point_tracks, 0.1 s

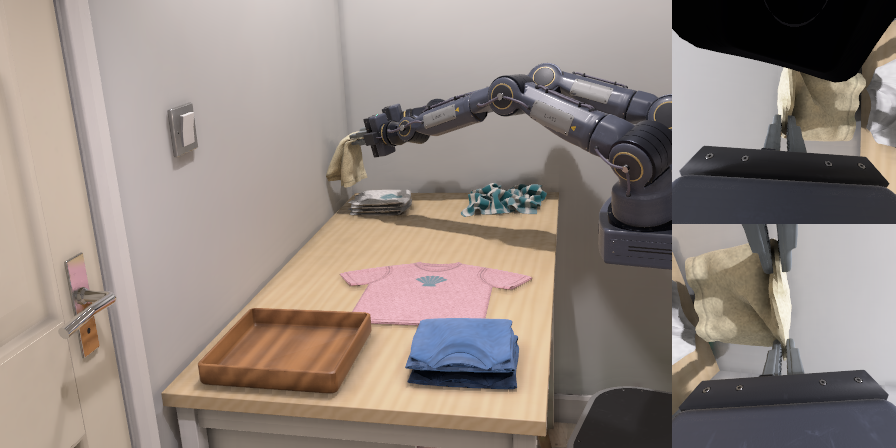R 86 -272 2336, -92 20 34, -28 -93 -22, 7. L 55 -241 2239, -68 3 74, 28 93 22, 8. Base. Camera 634, -8 -96 -28
0: (402.4, 121.6, 2.295)
1: (365.2, 135.7, 2.339)
2: (362.8, 127.0, 2.333)
10: (385.0, 133.4, 2.151)
11: (355.8, 142.8, 2.242)
12: (353.1, 133.5, 2.236)
base: (0.000, 0.000, 0.000)

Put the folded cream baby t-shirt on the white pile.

0: (398.1, 128.5, 2.305)
1: (359.7, 137.6, 2.345)
2: (358.5, 131.0, 2.340)
10: (380.7, 140.2, 2.159)
11: (350.5, 145.5, 2.248)
12: (348.8, 136.8, 2.242)
